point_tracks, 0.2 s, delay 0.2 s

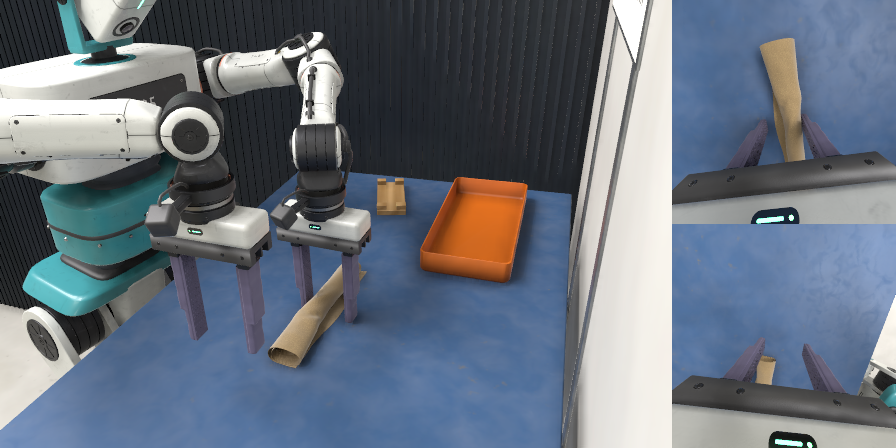R -134 133 677, 4 89 45, -93 -13 35, 70. L -11 128 856, 5 88 46, -91 -15 39, 62. Base. Camera 515, -5 -89 -45
0: (211.0, 245.9, 0.624)
1: (257.6, 339.7, 0.662)
2: (194.1, 325.1, 0.693)
10: (323.0, 237.9, 0.800)
11: (304.3, 300.6, 0.872)
12: (352.5, 311.7, 0.840)
base: (0.000, 0.000, 0.000)

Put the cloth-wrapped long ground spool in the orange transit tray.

0: (211.0, 245.9, 0.624)
1: (257.6, 339.7, 0.662)
2: (194.2, 325.1, 0.693)
10: (322.5, 237.9, 0.801)
11: (318.7, 304.1, 0.862)
12: (336.3, 308.1, 0.851)
